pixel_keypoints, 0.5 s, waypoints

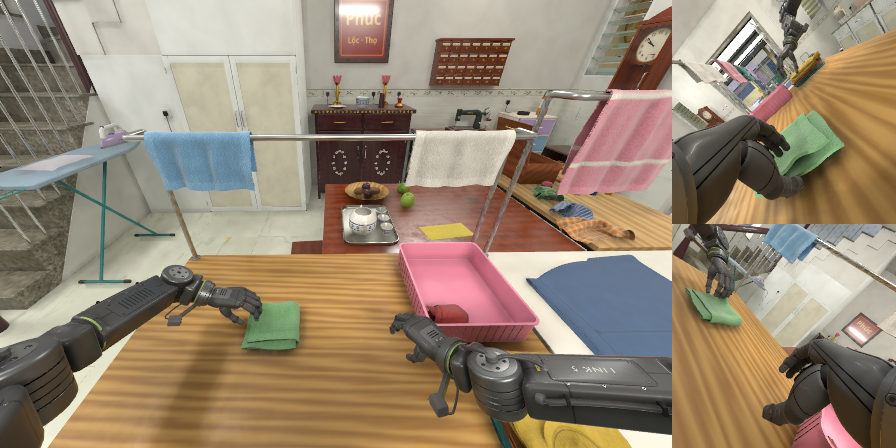R 144 258 531, -20 58 79, -43 -78 46, 45, tips 12 11 105, 18 68 106, 4 68 105, -11 68 102, -23 69 92. L -234 254 654, 38 78 50, -92 35 16, 35, tips 13 -16 104, 18 -63 105, 3 -63 105, -11 -64 102, -23 -66 91. Base. Head 0 32. Camera 1382, 0 -85 -53

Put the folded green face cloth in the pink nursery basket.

R592655500574700497556652503t500500500i500500500m500500500r500501500l500500500 L389606516406651516426641514t500500500i500500500m500500500r500500500l500500500 B500500500 E500500
